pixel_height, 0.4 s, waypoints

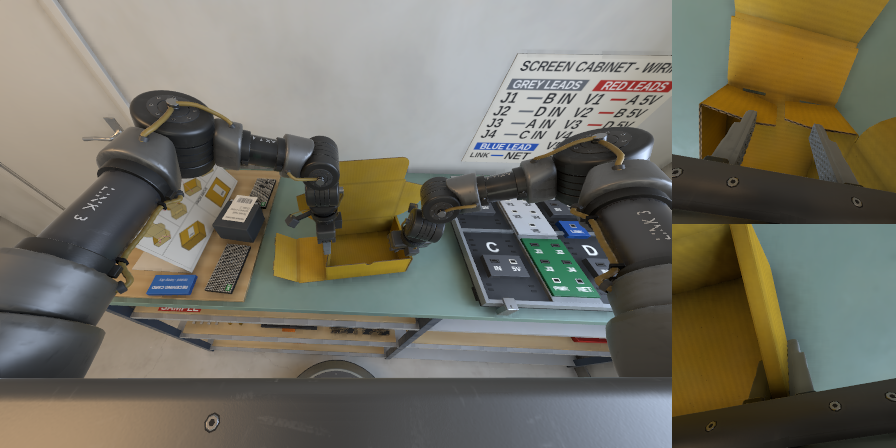R 208 626 393, -3 96 29, 99 0 11, 10. L -29 559 376, 1 100 1, -11 -1 99, 58. Base. Head 0 52. Camera 647, 0 79 62, 100 0 0

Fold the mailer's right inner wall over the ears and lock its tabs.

R397249004506499501499 L322237104499508500497 B500500500
